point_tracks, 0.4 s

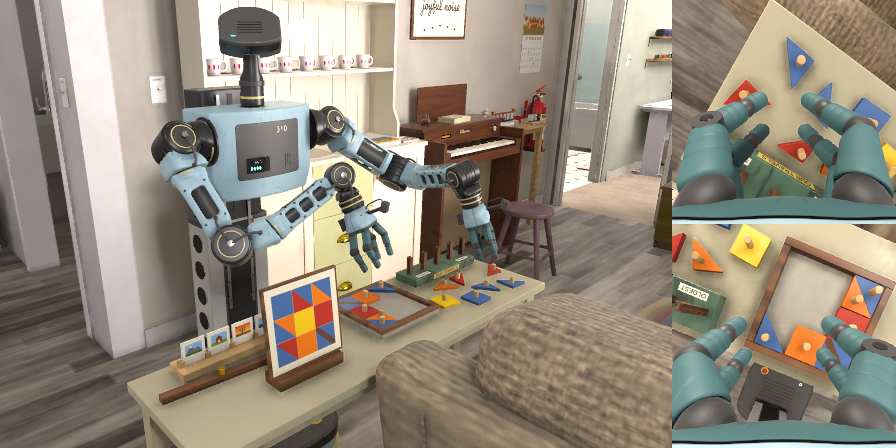R 100 85 1377, 42 90 10, -43 29 -85, 69, tips 19 -43 131, 19 43 131, -19 43 131, -19 -43 131. L 408 73 1506, 35 92 20, -27 31 -91, 31, tips 19 24 131, 19 -23 131, -19 -23 131, -19 23 131. Base. Camera 1407, 0 -95 -31
0: (355.6, 213.3, 1.365)
1: (382.2, 251.4, 1.415)
2: (368.8, 263.8, 1.339)
3: (0.019, -0.043, 0.131)
4: (0.019, 0.043, 0.131)
5: (-0.019, 0.043, 0.131)
6: (-0.019, -0.043, 0.131)
10: (473.1, 209.0, 1.481)
11: (486.1, 253.4, 1.483)
12: (486.5, 246.8, 1.529)
13: (0.019, 0.024, 0.131)
14: (0.019, -0.023, 0.131)
15: (-0.019, -0.023, 0.131)
16: (-0.019, 0.023, 0.131)
base: (0.000, 0.000, 0.000)

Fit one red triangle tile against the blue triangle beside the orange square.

0: (329.5, 199.7, 1.296)
1: (356.7, 240.8, 1.348)
2: (341.2, 253.2, 1.271)
10: (479.5, 211.1, 1.504)
11: (492.5, 254.7, 1.507)
12: (492.3, 248.1, 1.553)
13: (0.019, 0.023, 0.131)
14: (0.019, -0.024, 0.131)
